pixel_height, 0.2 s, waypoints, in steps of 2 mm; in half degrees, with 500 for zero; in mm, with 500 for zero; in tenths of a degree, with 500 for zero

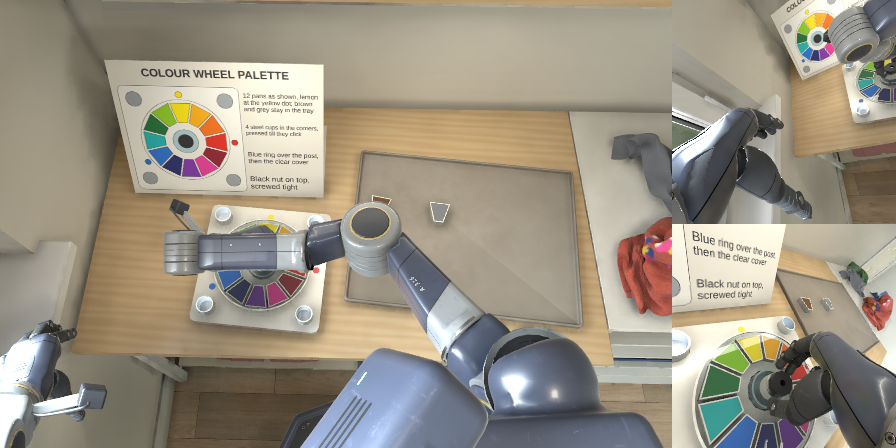R -156 1019 393, 0 100 0, 84 0 54, 37, tips 14 21 125, 24 73 126, 6 73 125, -10 40 62, -22 39 56. L -378 795 129, 0 100 0, 33 0 -94, 96, tips 15 12 123, 21 -106 124, 4 -106 125, -13 -107 122, -28 -104 102. Base. Camera 1847, 0 91 41, 100 0 0

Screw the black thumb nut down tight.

R258256414500449500499t500500500i500500500m500500500r500500502l500500502 L071372526500500500500 B500500500
